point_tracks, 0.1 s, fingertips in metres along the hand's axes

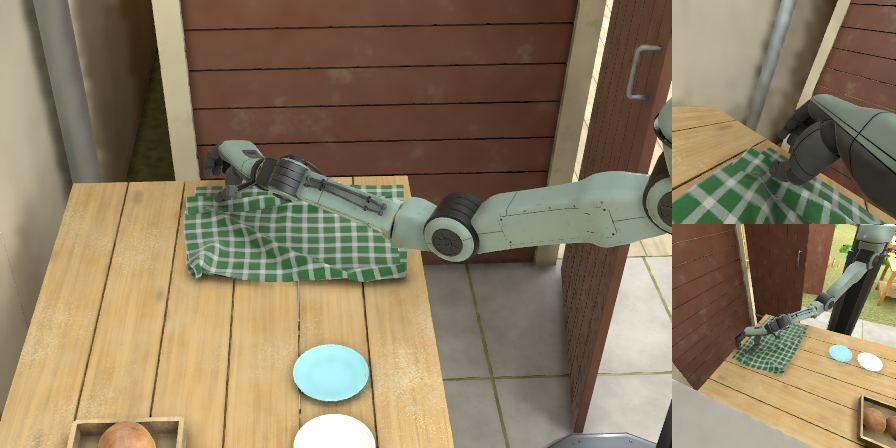R -255 -88 1992, -49 45 74, -31 -89 34, 43, tips 19 25 149, 27 87 150, 5 87 150, -16 88 145. Camera 1225, 0 -78 -62
0: (238.6, 152.8, 1.903)
1: (218.9, 194.7, 1.981)
2: (211.1, 168.7, 2.003)
3 thumb: (0.019, 0.025, 0.149)
4 index: (0.027, 0.087, 0.150)
5 middle: (0.005, 0.087, 0.150)
6 ring: (-0.016, 0.088, 0.145)

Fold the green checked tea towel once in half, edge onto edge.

0: (244.1, 144.9, 1.896)
1: (227.0, 188.5, 1.975)
2: (217.5, 163.2, 1.996)
